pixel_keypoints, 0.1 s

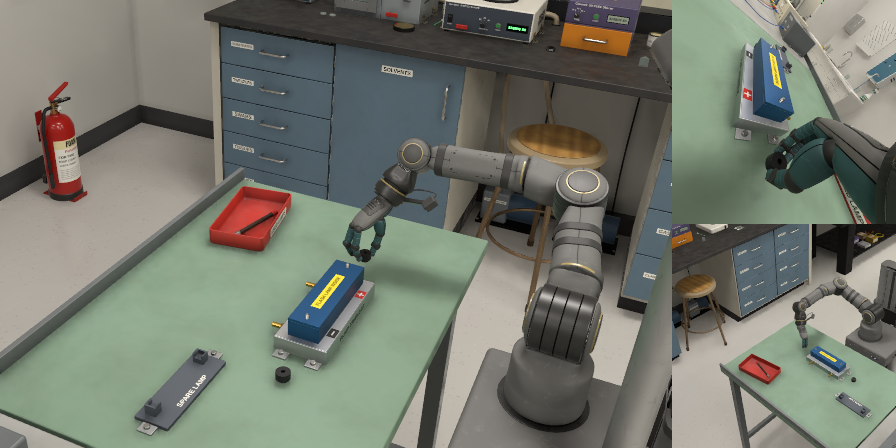R 57 58 1491, -5 86 51, -89 19 -42, 17, tips 12 23 104, 18 54 106, 3 52 105. Base. Camera 842, 5 -86 -50

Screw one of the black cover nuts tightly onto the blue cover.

R530433472529512473522519472t502515495i499488496m500495498 B500500500
